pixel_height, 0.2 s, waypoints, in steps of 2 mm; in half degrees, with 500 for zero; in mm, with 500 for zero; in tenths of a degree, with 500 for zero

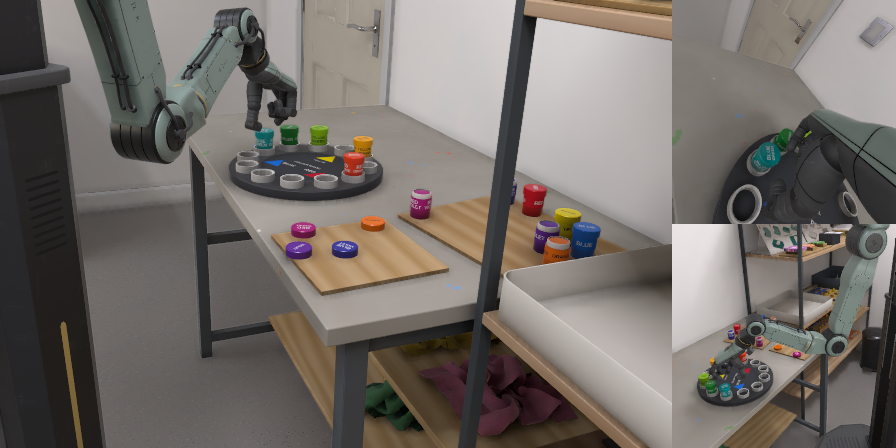R -137 387 1468, 0 100 1, 56 0 83, 32, tips 22 21 131, 21 91 132, 8 53 88, -13 49 79. Base. Camera 1273, 1 39 92, 100 -3 0

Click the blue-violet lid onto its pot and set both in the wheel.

R274130447500505500501t500499500i500499500m500500501r500500500 B500500500
